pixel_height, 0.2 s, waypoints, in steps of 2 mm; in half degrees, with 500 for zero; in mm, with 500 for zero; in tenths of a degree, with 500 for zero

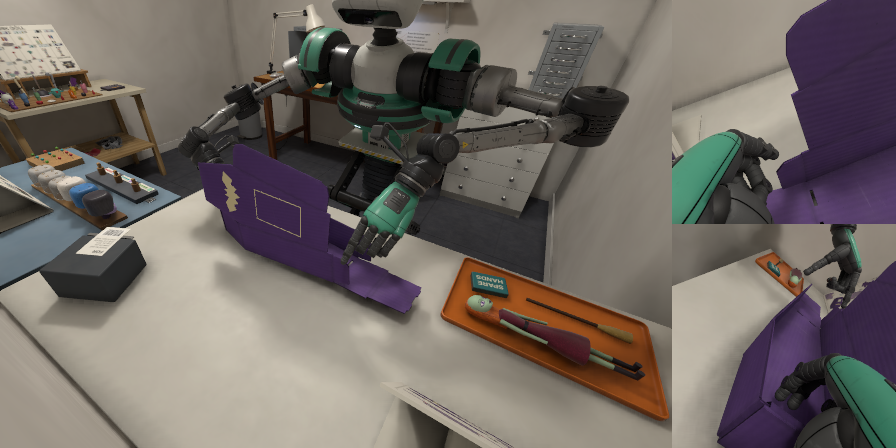R -221 460 663, 20 97 -15, 80 -25 -55, 54, tips 15 12 124, 24 81 126, 6 80 125, -10 40 68, -21 39 59. L 58 380 461, -31 93 19, 50 -1 87, 79, tips 15 15 122, 16 -109 123, 5 -49 89, -11 -46 91, -24 -56 99. Base. Camera 1272, 2 59 81, 100 -3 0

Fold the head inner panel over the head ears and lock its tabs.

R248214403500500496485t500507499i500500500m500500500r501498501l500500501 L359241446500500500493t501497501i500502501m501505485r501506479l503517462 B500500501
